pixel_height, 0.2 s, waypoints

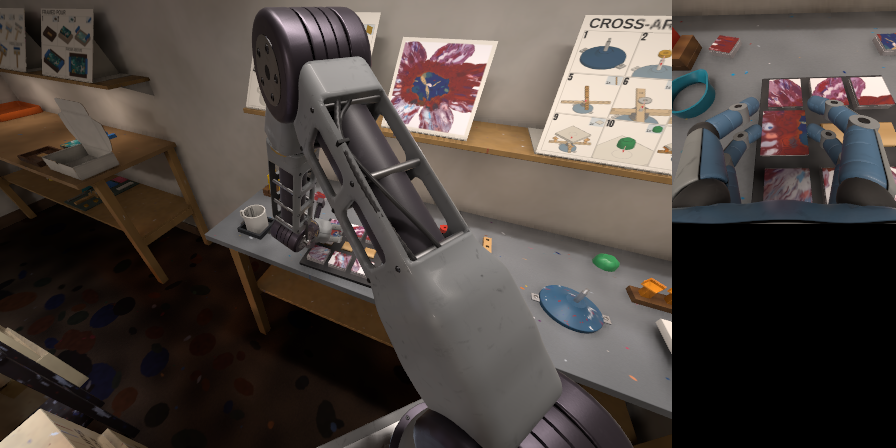R -26 561 644, 30 61 74, 92 1 -39, 53, tips 18 -35 147, 18 34 146, -18 35 146, -18 -35 147. Base. Head -20 40. Camera 625, 0 64 77, 100 0 0

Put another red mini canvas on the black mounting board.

R328230054500500499501t500500500i500499500m500498500r500503500 B500500500
